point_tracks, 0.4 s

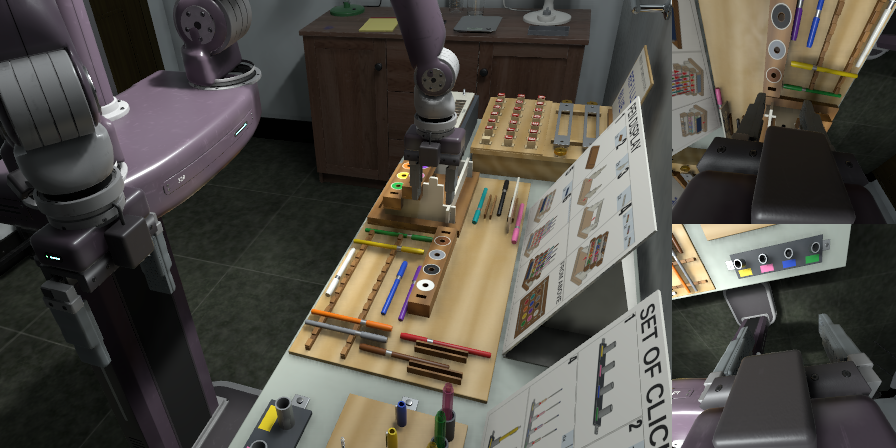R -205 89 546, 7 82 56, -35 55 -76, 94. L 176 -56 997, 7 82 56, -93 -15 34, 50. Base. Camera 1459, -8 -82 -56
0: (88.4, 212.1, 0.479)
1: (161.8, 277.3, 0.590)
2: (88.1, 355.1, 0.503)
10: (434.0, 131.3, 0.930)
11: (413.3, 189.7, 1.009)
12: (451.7, 194.8, 0.985)
base: (0.000, 0.000, 0.000)

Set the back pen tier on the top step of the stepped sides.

0: (88.1, 212.3, 0.479)
1: (161.7, 277.5, 0.589)
2: (88.0, 355.4, 0.503)
10: (438.4, 179.3, 0.916)
11: (416.8, 234.7, 0.995)
12: (455.9, 241.0, 0.971)
